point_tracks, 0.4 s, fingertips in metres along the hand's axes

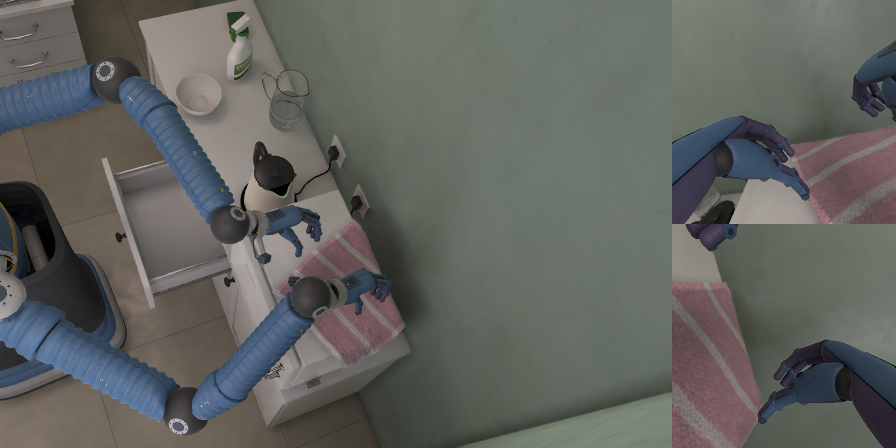R 73 187 1627, 30 51 80, 71 -68 16, 42, tips 15 13 144, 23 70 142, 6 70 142, -10 71 137. L -75 50 1662, 38 52 77, -72 69 -11, 42, tips 15 -13 144, 23 -70 142, 6 -70 142, -10 -70 138. Camera 2775, 17 -39 -91
0: (350.9, 278.5, 1.531)
1: (356.0, 309.8, 1.622)
2: (374.2, 291.8, 1.632)
3 thumb: (0.015, 0.013, 0.144)
4 index: (0.023, 0.070, 0.142)
5 middle: (0.006, 0.070, 0.142)
6 ring: (-0.010, 0.071, 0.137)
10: (283.1, 217.9, 1.570)
11: (295.6, 252.0, 1.658)
12: (313.7, 234.6, 1.665)
13 thumb: (0.015, -0.013, 0.144)
14 index: (0.023, -0.070, 0.142)
15 middle: (0.006, -0.070, 0.142)
16 ring: (-0.010, -0.070, 0.138)

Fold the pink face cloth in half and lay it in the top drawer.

0: (354.4, 280.3, 1.542)
1: (358.5, 312.3, 1.631)
2: (376.5, 294.6, 1.643)
4 index: (0.023, 0.071, 0.142)
6 ring: (-0.010, 0.070, 0.137)
10: (290.6, 221.4, 1.587)
11: (300.7, 256.5, 1.673)
12: (318.7, 239.4, 1.683)
13 thumb: (0.014, -0.013, 0.144)
14 index: (0.023, -0.069, 0.142)
16 ring: (-0.010, -0.071, 0.138)
